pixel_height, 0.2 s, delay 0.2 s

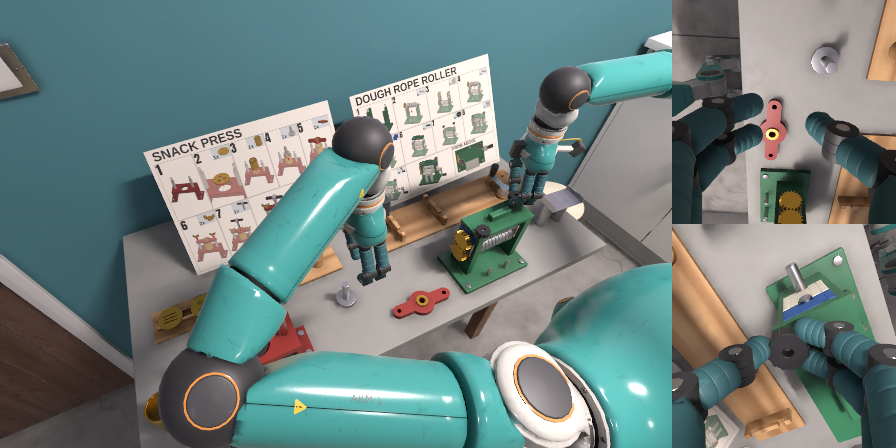R 356 559 556, 0 100 0, 0 0 -100, 16, tips 0 -17 145, 12 15 146, -12 18 146. L 20 505 351, 0 100 -1, -41 1 91, 28, tips 0 23 145, 12 -22 147, -12 -22 147. Base. Camera 726, -4 75 66, 100 5 0

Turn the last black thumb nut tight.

R516192168500602501485t500515494i500488495m500487495 L361262221500500500501t500501500i500500500m500499500 B500500500
